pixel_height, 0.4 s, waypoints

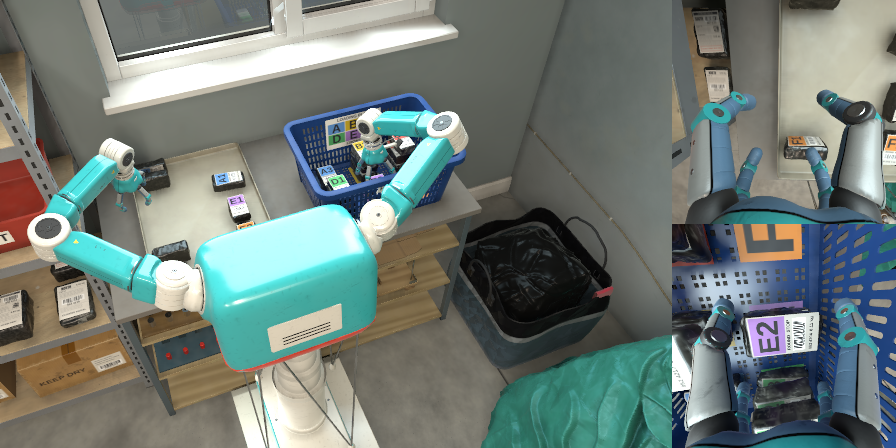R 135 1328 1401, 15 99 -9, -47 -1 -88, 126, tips 0 -73 124, 73 0 123, 0 72 124, -73 0 123. L -615 1238 1219, -10 97 21, 39 -16 91, 87, tips 0 53 123, 47 0 123, 0 -47 123, -47 0 123. Base. Camera 1447, 0 75 67, 100 0 0

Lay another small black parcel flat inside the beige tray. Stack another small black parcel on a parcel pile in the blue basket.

R346155221501498504500t500499500i500500500m500501500r500500500 L139170176522499509499t500497500i502500500m500497500r497500500
